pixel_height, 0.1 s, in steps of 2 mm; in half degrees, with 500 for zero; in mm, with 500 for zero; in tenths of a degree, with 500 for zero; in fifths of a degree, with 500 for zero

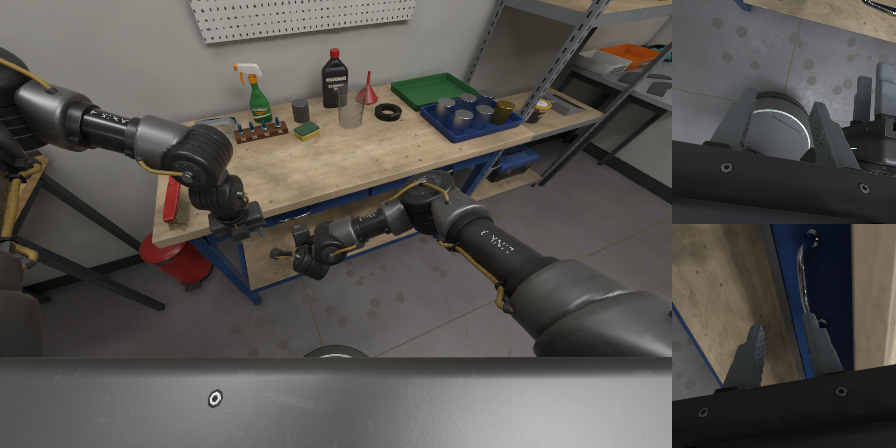R -122 629 407, -29 56 77, -21 -83 52, 35. L -234 514 327, -6 99 16, 93 0 36, 50. Base. Head 0 54. Camera 1460, 0 81 58, 100 0 0

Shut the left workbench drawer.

done
